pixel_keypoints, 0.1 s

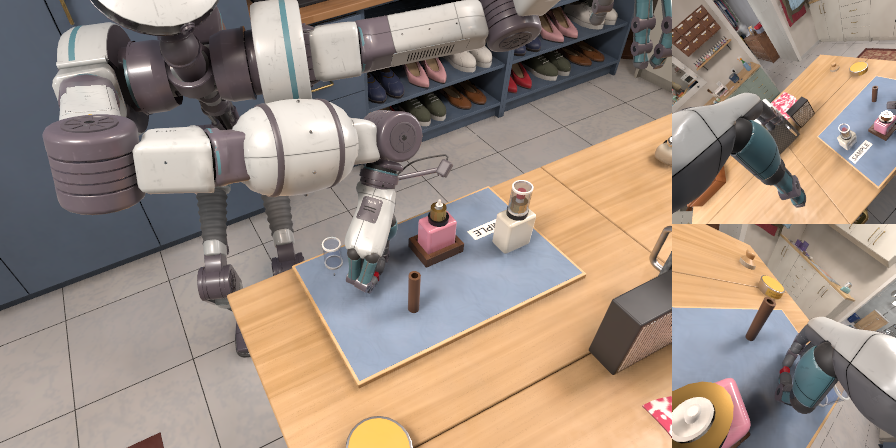R 65 96 912, 5 75 66, -46 60 -66, 1, tips 24 42 134, 27 73 136, 8 54 93. L 425 -282 767, 9 71 70, -13 -69 71, 119, tips 21 14 152, 30 -130 154, 6 -130 154. Camera 1606, -8 -71 -70

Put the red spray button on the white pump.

R536504500537576498534585502t501503498i501497498m500500496 L810112500
